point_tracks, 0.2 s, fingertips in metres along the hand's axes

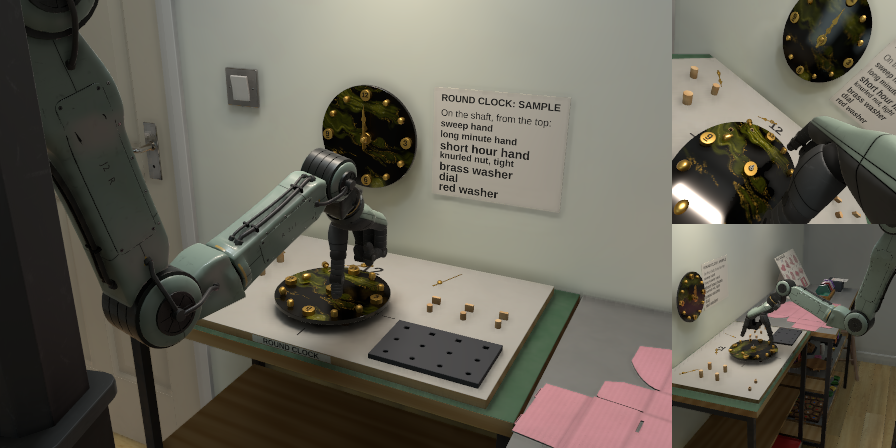R 33 89 1310, 3 92 39, 45 -36 82, 82, tips 20 -13 147, 20 124 149, 8 52 90, -13 48 80. Base. Camera 1517, -2 -93 -38
0: (351.7, 210.7, 1.264)
1: (340.6, 284.1, 1.269)
2: (364.6, 260.9, 1.352)
3 thumb: (0.020, -0.013, 0.147)
4 index: (0.020, 0.124, 0.149)
5 middle: (0.008, 0.052, 0.090)
6 ring: (-0.013, 0.048, 0.080)
base: (0.000, 0.000, 0.000)

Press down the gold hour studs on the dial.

0: (351.8, 211.0, 1.264)
1: (340.6, 284.4, 1.269)
2: (364.8, 261.0, 1.353)
3 thumb: (0.020, -0.012, 0.148)
4 index: (0.020, 0.125, 0.148)
5 middle: (0.008, 0.052, 0.089)
